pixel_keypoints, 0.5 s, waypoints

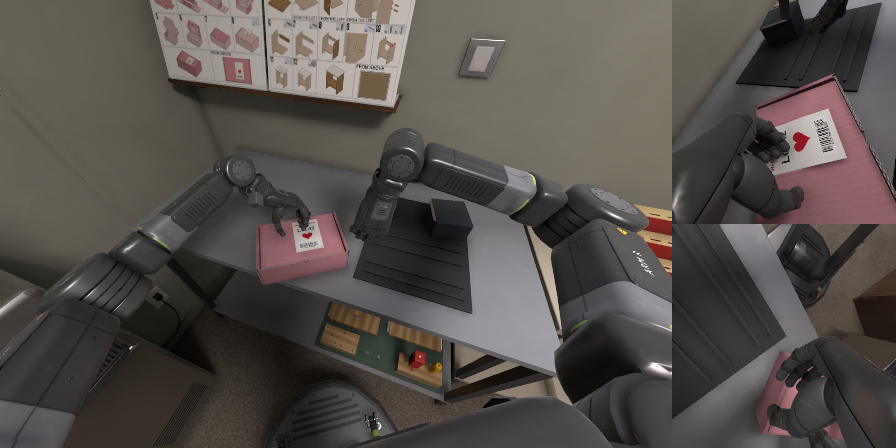R 85 -10 574, -15 1 99, -13 99 -3, 30, tips 15 24 124, 21 69 126, 4 69 125, -12 70 122, -28 72 109. L -124 14 645, 1 79 61, -88 29 -36, 45, tips 15 -17 124, 21 -77 125, 4 -76 125, -13 -78 121, -28 -80 109. Base. Head -12 44. Camera 1381, 1 -68 -73

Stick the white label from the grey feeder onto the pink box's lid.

R564483504547468502542500505t500500500i500500500m500500499r500500500l500500500 L450452504444513500468501505t500500500i500500500m499495501r500499500l500500500 B500500500
